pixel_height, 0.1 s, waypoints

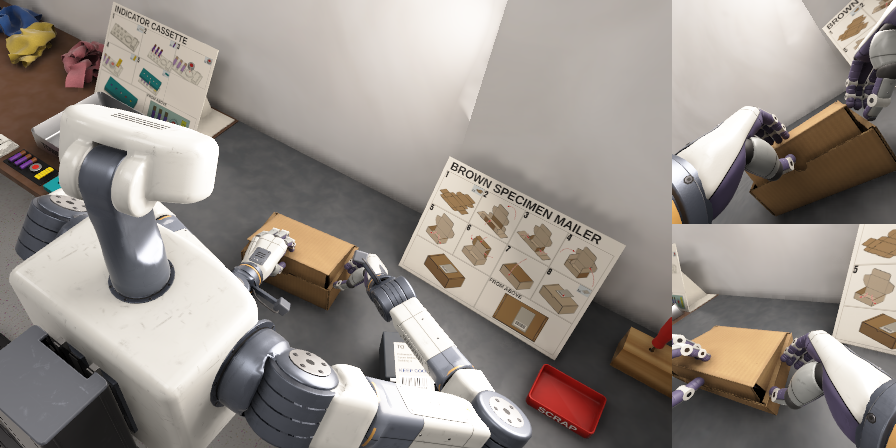R 86 1048 819, -64 71 30, 45 4 89, 44, tips 14 17 125, 18 76 125, 4 76 125, -12 77 122, -28 79 109. L -51 1026 846, 25 79 55, -33 61 -72, 27, tips 15 -30 123, 21 -71 125, 4 -72 125, -12 -76 121, -27 -80 109. Base. Camera 1134, 5 73 68, 100 -6 0

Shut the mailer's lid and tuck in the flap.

R343274086499500500501t500500500i500500500m500500501r500500500l500500500 L284257108501500500497t500498500i500502500m500500500r500499500l500500500 B500500500
